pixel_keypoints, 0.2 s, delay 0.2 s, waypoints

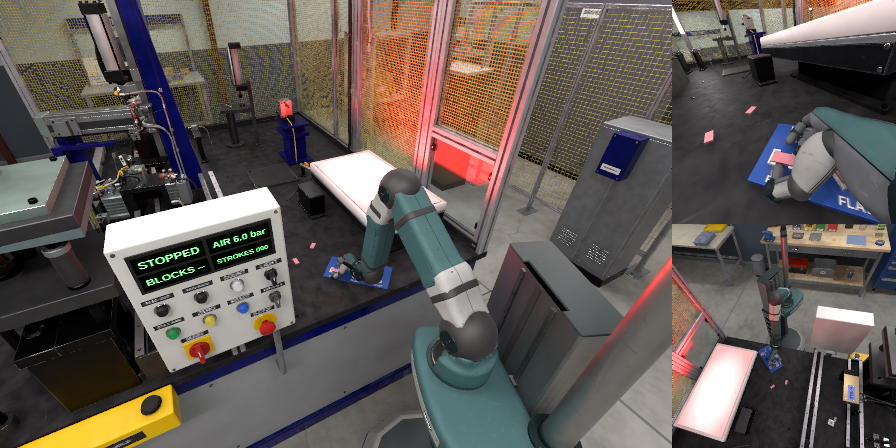R -7 173 1242, -69 45 57, 30 -54 79, 23, tips 17 21 107, 16 74 108, 6 45 71. Base. Camera 871, -1 -81 -58

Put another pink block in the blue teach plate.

R508536503487570499490555506t499496499i500503500m500500504 B501500500
